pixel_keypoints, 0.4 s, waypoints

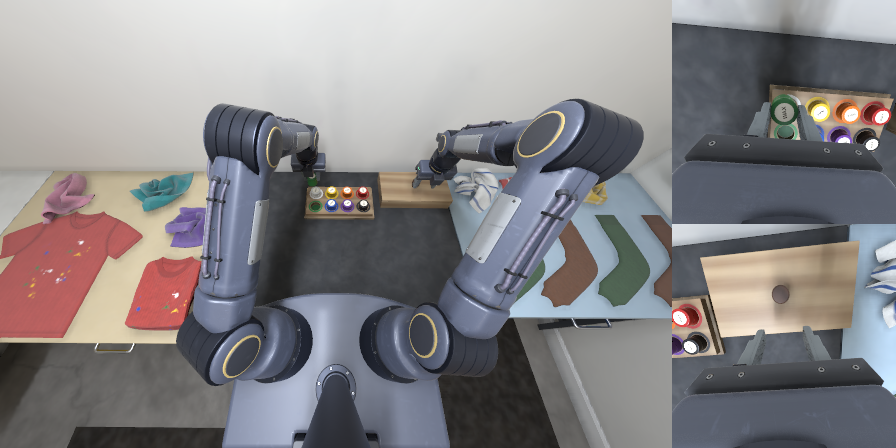R 315 -141 799, 0 31 95, 100 1 0, 53. L -90 -175 837, 0 30 95, 100 1 -1, 37. Base. Head 0 60. Camera 1552, 0 -50 -87

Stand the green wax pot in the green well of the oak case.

R601412500 L473430460483455465470455465 B500500500
